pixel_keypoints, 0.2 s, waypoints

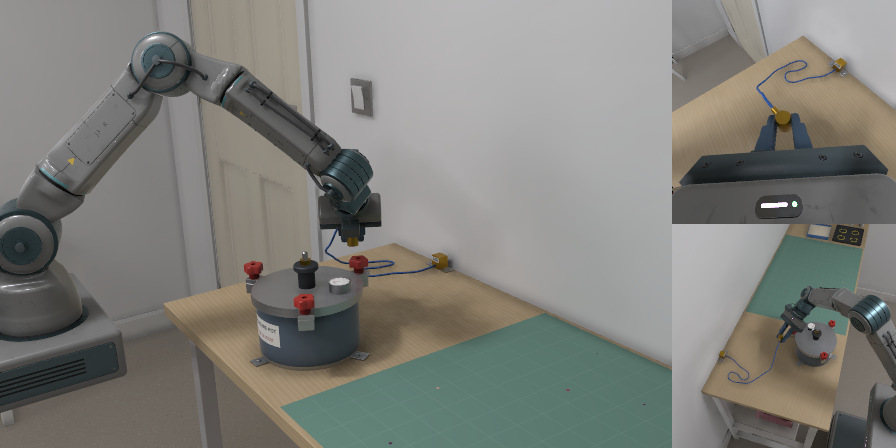R 31 20 1497, 6 45 89, 100 -5 -5, 21. Camera 645, -5 -95 -31

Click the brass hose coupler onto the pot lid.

R502463465497510467512509468
